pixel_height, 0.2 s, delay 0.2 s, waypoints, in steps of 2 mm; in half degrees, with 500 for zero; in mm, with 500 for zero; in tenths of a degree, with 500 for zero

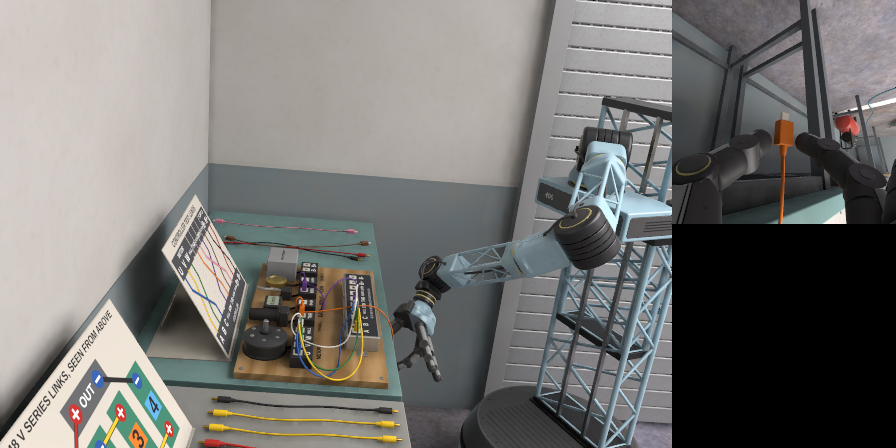R 226 885 1513, -43 66 -61, 79 -4 -61, 24, tips 0 -25 176, 30 122 160, 0 22 178, -30 122 159. Base. Camera 1612, 3 32 95, 100 -8 0

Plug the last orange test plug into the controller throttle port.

R393359364501501500480t500504499i500503497m500494498r500503497 B499500500
